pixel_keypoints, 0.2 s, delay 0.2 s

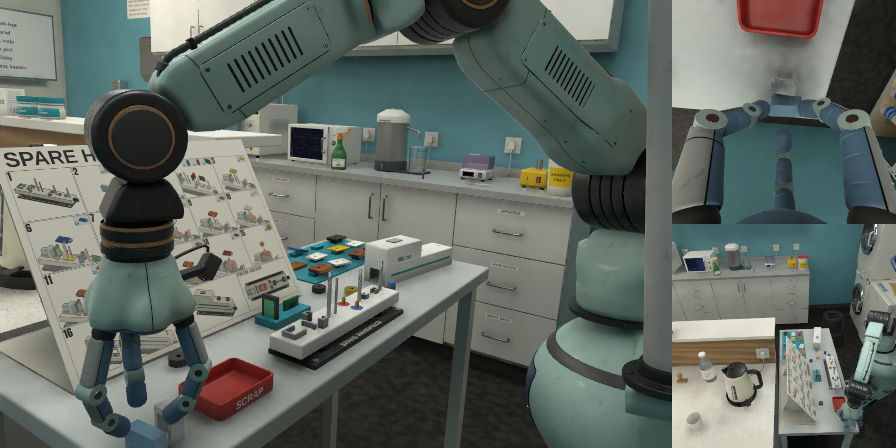R -180 170 493, -5 97 22, 52 21 -82, 35, tips 0 -25 146, 22 13 147, -22 13 147. Base. Camera 327, 4 -98 -22

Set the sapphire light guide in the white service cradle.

R309603511305759514320808507t500500500i500500500m500500500
